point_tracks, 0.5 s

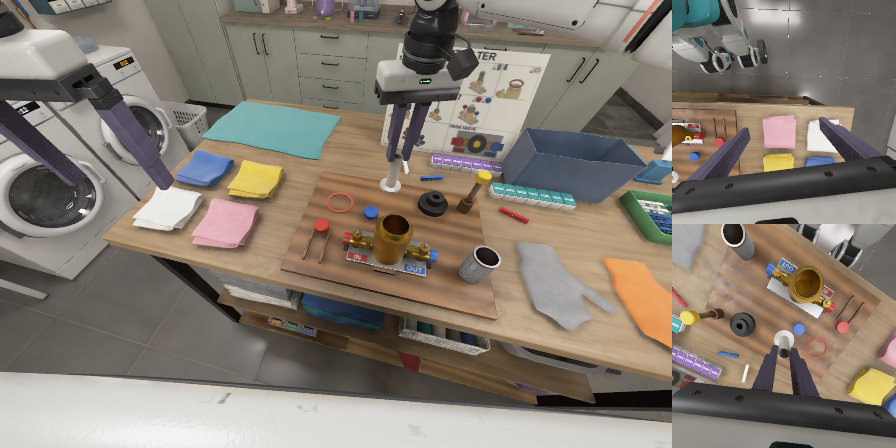R 132 -148 490, -1 58 81, -99 10 -8, 22. L -320 -69 341, 0 61 79, -100 -5 4, 128. Camera 488, 0 -61 -79
0: (413.3, 94.0, 0.392)
1: (407.1, 152.0, 0.492)
2: (387.7, 153.6, 0.488)
10: (32.0, 88.2, 0.246)
11: (68.3, 173.8, 0.343)
12: (165.4, 178.0, 0.338)

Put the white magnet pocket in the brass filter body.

0: (434.2, 84.0, 0.291)
1: (419.5, 160.4, 0.389)
2: (398.0, 162.2, 0.386)
10: (32.1, 88.2, 0.245)
11: (68.2, 173.8, 0.343)
12: (165.5, 178.0, 0.338)
